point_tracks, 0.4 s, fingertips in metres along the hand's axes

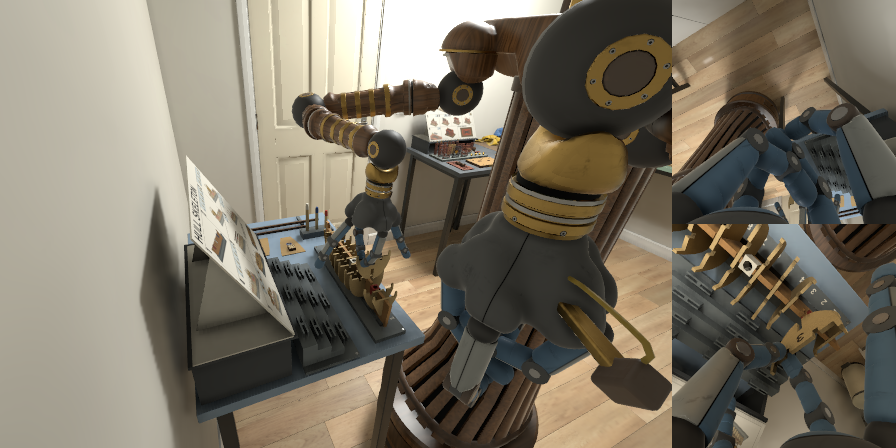R 70 89 812, -14 88 45, 34 47 -81, 0, tips 0 -10 177, 127 0 172, 0 9 178, -117 0 177. L 150 154 329, -3 87 49, -73 31 -61, 3, tips 0 15 165, -25 0 113, -1 -7 177, 15 0 151. Base. Camera 645, 4 -87 -49
0: (371.4, 215.9, 0.758)
1: (360.8, 255.9, 0.820)
2: (364.1, 260.3, 0.804)
3 thumb: (0.000, -0.010, 0.177)
4 index: (0.127, 0.000, 0.172)
5 middle: (0.000, 0.009, 0.178)
6 ring: (-0.117, 0.000, 0.177)
10: (517.2, 281.6, 0.270)
11: (476.0, 380.3, 0.321)
12: (486.2, 366.7, 0.336)
13 thumb: (0.000, 0.015, 0.165)
14 index: (-0.025, 0.000, 0.113)
15 middle: (-0.001, -0.007, 0.177)
16 ring: (0.015, 0.000, 0.151)
base: (0.000, 0.000, 0.000)

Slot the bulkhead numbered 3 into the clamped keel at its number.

0: (372.8, 220.5, 0.759)
1: (362.4, 260.4, 0.821)
2: (366.0, 264.8, 0.805)
3 thumb: (0.000, 0.003, 0.170)
4 index: (0.130, 0.000, 0.170)
5 middle: (0.000, -0.012, 0.164)
10: (517.1, 281.5, 0.270)
11: (475.8, 380.5, 0.321)
12: (486.3, 366.4, 0.336)
13 thumb: (0.000, 0.016, 0.165)
14 index: (-0.026, 0.000, 0.113)
15 middle: (0.000, -0.008, 0.177)
16 ring: (0.018, 0.000, 0.149)
